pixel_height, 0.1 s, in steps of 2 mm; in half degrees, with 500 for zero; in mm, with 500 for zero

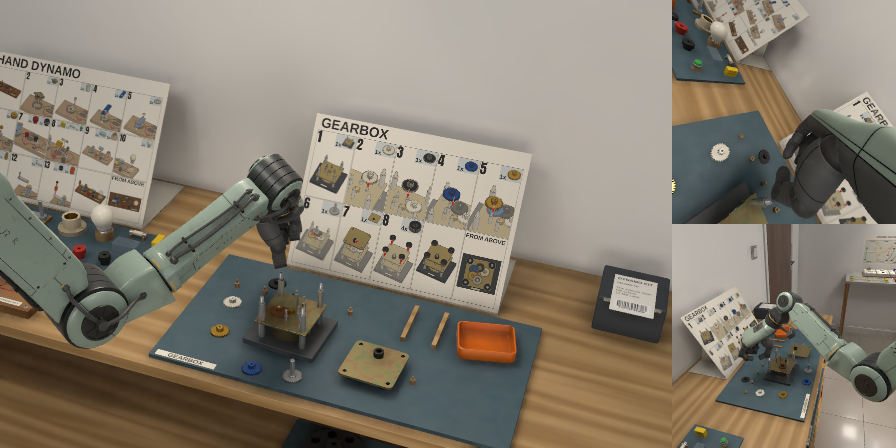R -59 978 1449, 17 99 4, -13 -1 99, 5, tips 22 39 129, 24 74 131, 8 52 90, -13 49 80. Camera 1944, 2 53 85, 100 -4 0

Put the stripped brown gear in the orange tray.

R279264487500500493499t500500500i500500499m500500500r500500500
